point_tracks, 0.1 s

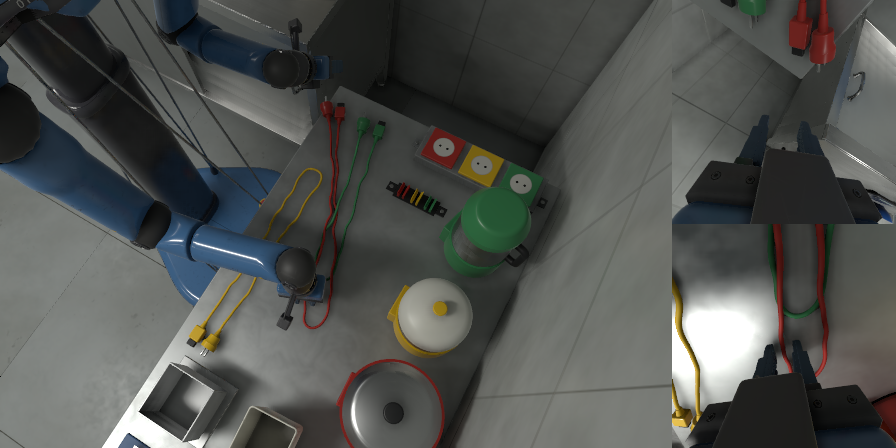R -69 168 1175, 3 38 92, 99 13 -8, 24. L -17 -379 1245, 42 -29 86, -91 -12 41, 42. Base. Camera 1174, -4 -33 -94
0: (299.9, 282.3, 1.064)
1: (295.1, 295.5, 1.177)
2: (314.1, 298.3, 1.173)
10: (304.2, 66.9, 1.142)
11: (316.4, 65.4, 1.258)
12: (339.6, 65.5, 1.233)
base: (0.000, 0.000, 0.000)

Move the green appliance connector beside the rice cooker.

0: (299.6, 282.3, 1.065)
1: (295.4, 295.6, 1.178)
2: (313.1, 298.2, 1.175)
10: (304.2, 67.0, 1.142)
11: (316.4, 65.5, 1.258)
12: (339.6, 65.5, 1.233)
